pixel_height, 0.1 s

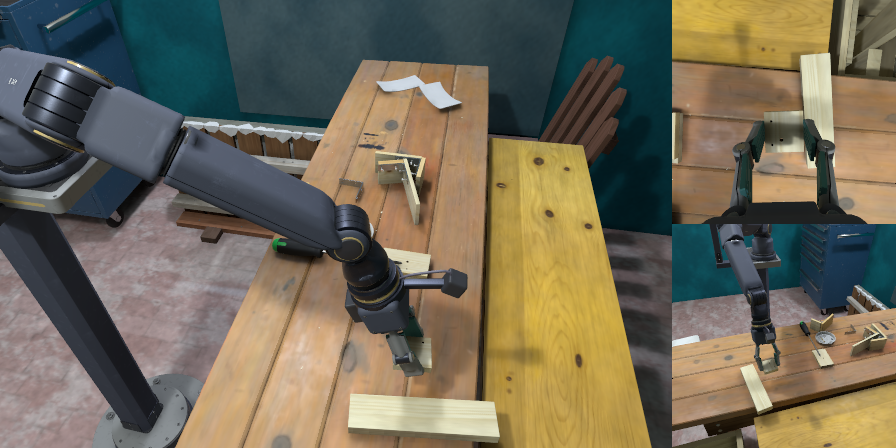R 78 585 394, 36 93 -4, -13 1 -99, 48. Camera 668, -3 66 75, 100 5 0

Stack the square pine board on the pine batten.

R418373082499497499491
